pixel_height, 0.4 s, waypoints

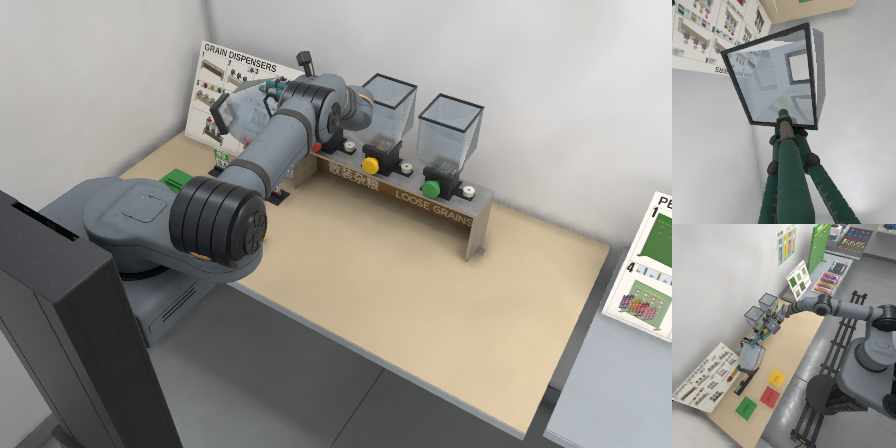R -162 772 1266, -65 28 71, -46 60 -66, 9. Base. Camera 1164, 0 69 72, 100 1 0

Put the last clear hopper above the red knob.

R282068411481511449491 B500500500
